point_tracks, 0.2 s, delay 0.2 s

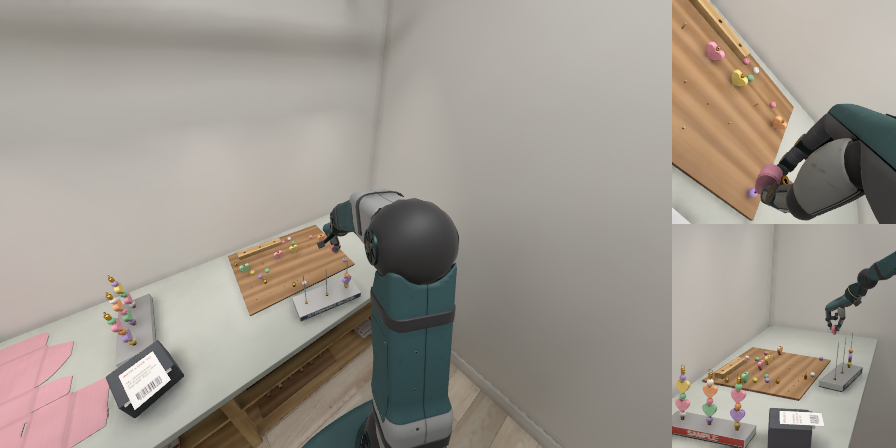R -2 83 817, 18 75 64, -44 -52 73, 1, tips 15 36 125, 16 59 126, 7 45 67. Base. Camera 717, 0 -82 -57
0: (327.6, 220.9, 0.740)
1: (335.7, 247.4, 0.809)
2: (333.1, 243.9, 0.825)
3: (0.015, 0.036, 0.125)
4: (0.016, 0.059, 0.126)
5: (0.007, 0.045, 0.067)
base: (0.000, 0.000, 0.000)

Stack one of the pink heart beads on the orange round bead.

0: (339.7, 223.5, 0.680)
1: (347.5, 252.2, 0.748)
2: (344.9, 248.5, 0.763)
3: (0.015, 0.043, 0.123)
4: (0.017, 0.053, 0.124)
5: (0.007, 0.044, 0.067)
